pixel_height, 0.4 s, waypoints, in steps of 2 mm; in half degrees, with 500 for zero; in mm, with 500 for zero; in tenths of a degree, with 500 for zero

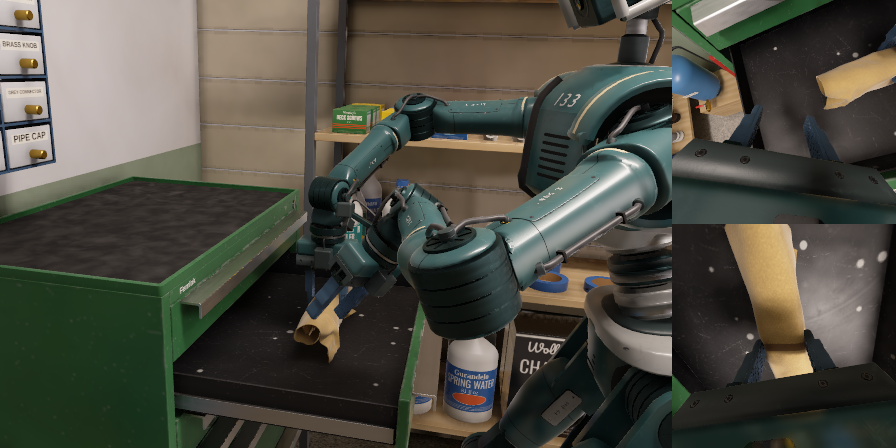R -4 434 1026, 1 100 0, 98 -1 -21, 52. L 2 360 814, -57 81 14, 62 31 73, 58. Base. Camera 1265, 1 26 96, 100 -3 0

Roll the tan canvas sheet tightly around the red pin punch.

R348311406500500500491 L328309453 B500500500
